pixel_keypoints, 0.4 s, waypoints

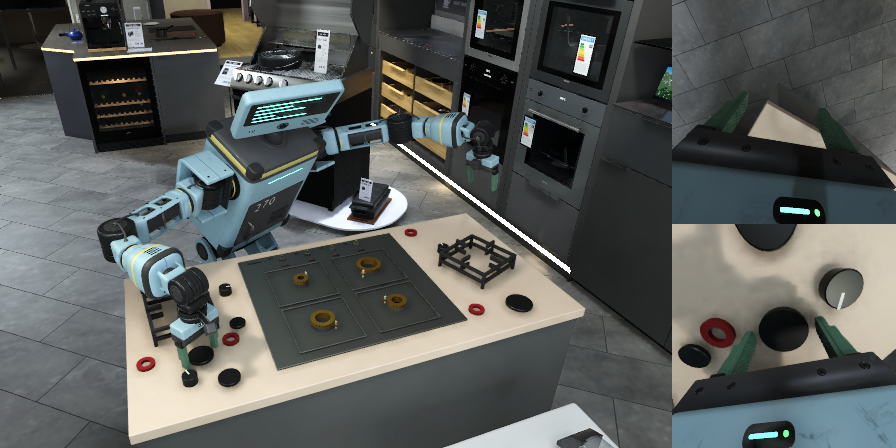R -342 325 1308, 0 87 50, -58 41 -71, 83. L 544 -153 1931, 16 79 59, 63 37 -68, 95. Base. Camera 1812, 0 -87 -49

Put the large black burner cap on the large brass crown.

R358635500375678492354704508 B500500500
